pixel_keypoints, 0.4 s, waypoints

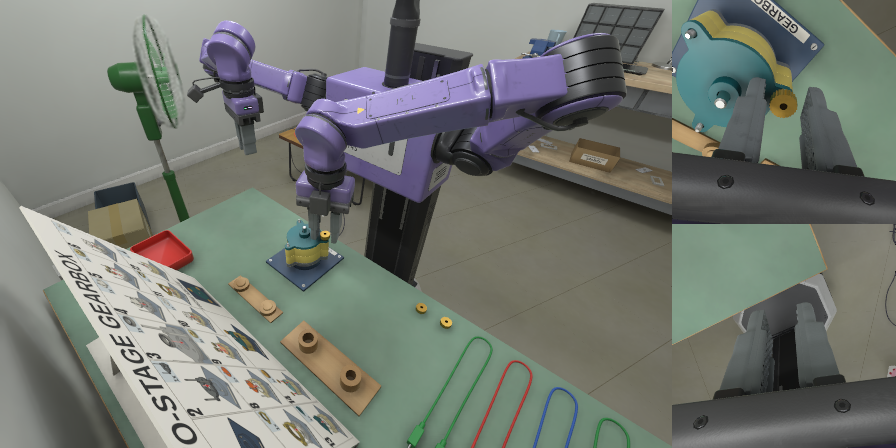R -212 -186 757, -3 77 64, -53 -56 64, 22. L -21 17 619, -3 77 64, 97 17 -17, 29. Camera 501, 3 -77 -64

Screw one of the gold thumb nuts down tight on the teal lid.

R403306500 L489434500501514504476510496
